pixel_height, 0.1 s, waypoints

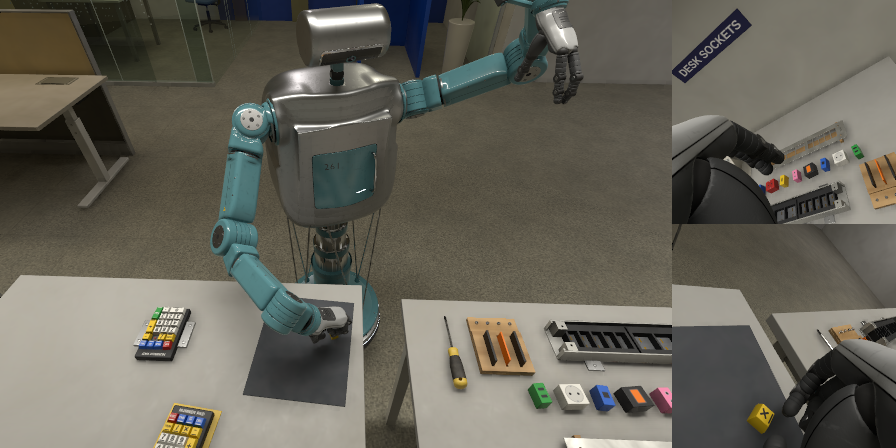R -11 791 450, -1 100 0, 91 0 41, 11, tips 18 29 107, 17 65 108, 6 44 74. L 423 289 735, 0 100 0, -35 0 94, 96, tips 15 12 123, 21 -106 124, 4 -106 125. Base. Camera 819, 0 68 73, 100 0 0

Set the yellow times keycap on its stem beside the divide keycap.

R333336024500499500501t500500500i500500500m500500500 L538086529500500500500 B500500500
